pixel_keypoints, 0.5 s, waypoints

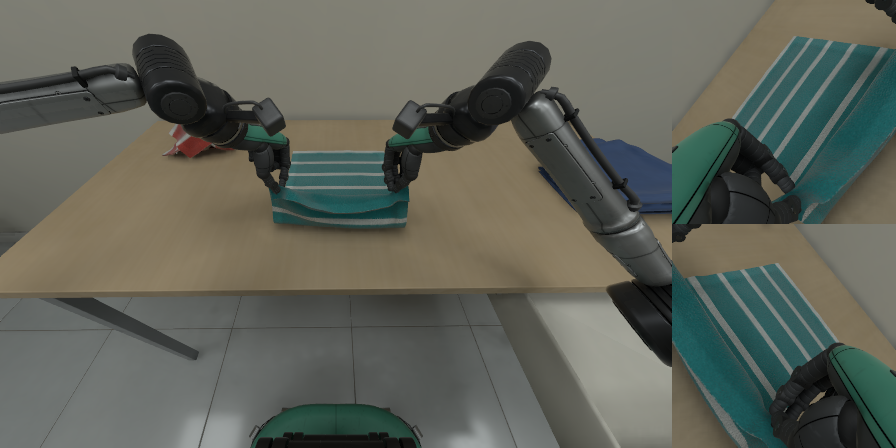R 116 -70 428, -1 69 72, -41 -66 63, 0, tips 16 47 121, 21 55 124, 4 57 124, -13 54 122, -27 56 109. L -110 -74 429, 0 69 72, -41 66 -63, 0, tips 15 -39 123, 16 -56 124, 7 -45 63, -10 -43 56, -22 -42 51. Base. Head 0 35. Camera 1198, 0 -66 -75

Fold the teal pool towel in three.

R567337625557430592552424591t501505498i500495498m500498499r500500500l500500500 L437332625446427590450421590t501488496i502513495m500500500r500500500l500500500 B500500500
